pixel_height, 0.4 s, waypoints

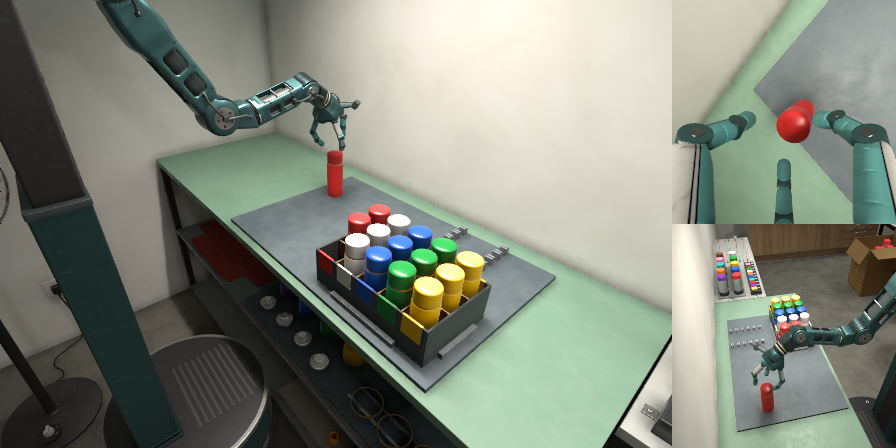R -3 419 1222, 20 94 27, -55 34 -76, 75, tips 0 -46 152, 40 23 152, -39 23 152. Base. Camera 632, 0 52 85, 100 0 0

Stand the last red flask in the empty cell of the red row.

R334142203501500500500t500500500i500500500m500500500 B500500500
